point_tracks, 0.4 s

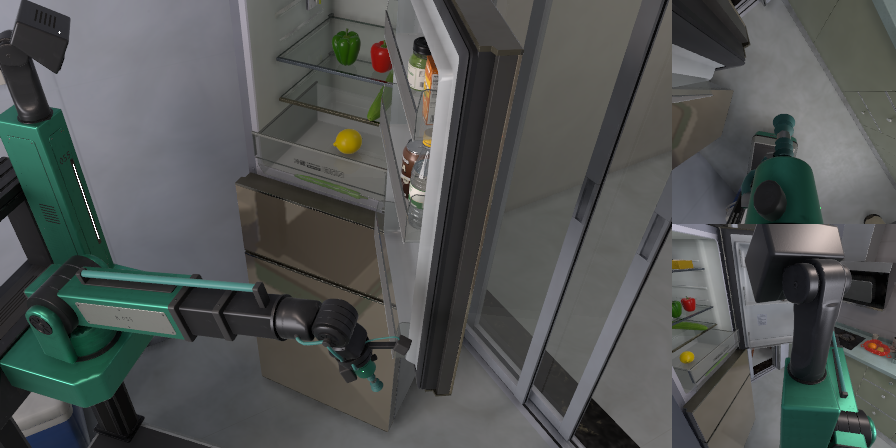R 78 307 1151, 41 71 57, 9 59 -80, 40. Camera 2133, 0 -76 -65
0: (351.2, 347.4, 1.083)
1: (374.0, 372.9, 1.175)
2: (378.7, 398.3, 1.127)

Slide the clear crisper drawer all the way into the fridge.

0: (314.6, 310.2, 1.133)
1: (342.5, 336.2, 1.223)
2: (344.8, 359.4, 1.175)
